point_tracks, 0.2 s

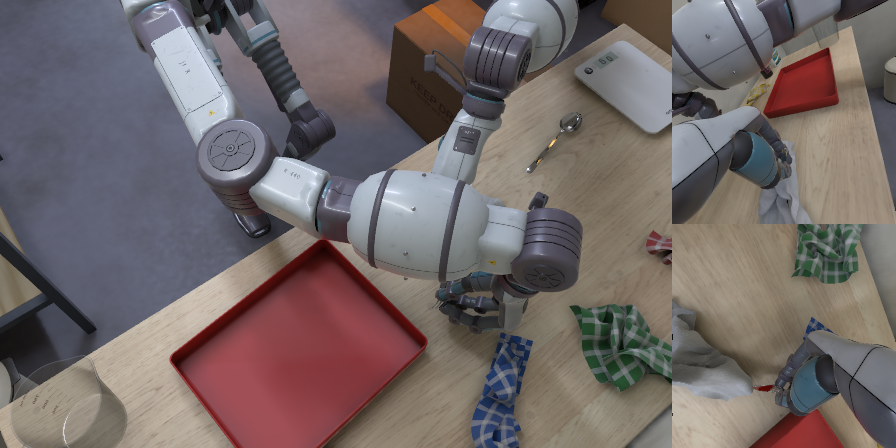R 190 126 961, -69 12 71, 57 69 44, 0, tips 21 44 154, 30 67 155, 6 60 150. L 186 -48 1017, 0 50 86, 31 -82 48, 0, tips 21 -51 152, 29 -66 154, 5 -63 154. Base. Camera 1790, 0 -50 -87
0: (517.2, 297.0, 0.876)
1: (447.5, 295.7, 0.957)
2: (453.4, 303.4, 0.965)
3: (0.021, 0.044, 0.154)
4: (0.030, 0.067, 0.155)
5: (0.006, 0.060, 0.150)
10: (453.9, 153.7, 0.914)
11: (443.0, 190.7, 1.022)
12: (440.5, 199.9, 1.013)
13: (0.021, -0.051, 0.152)
14: (0.029, -0.066, 0.154)
15: (0.005, -0.063, 0.154)
base: (0.000, 0.000, 0.000)

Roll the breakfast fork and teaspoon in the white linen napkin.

0: (517.1, 296.9, 0.876)
1: (447.5, 295.6, 0.957)
2: (453.4, 303.3, 0.965)
3: (0.020, 0.044, 0.153)
4: (0.030, 0.068, 0.154)
5: (0.007, 0.061, 0.150)
10: (454.0, 153.8, 0.913)
11: (443.1, 190.8, 1.022)
12: (440.5, 199.9, 1.013)
13: (0.024, -0.071, 0.144)
14: (0.029, -0.052, 0.148)
15: (0.006, -0.055, 0.150)
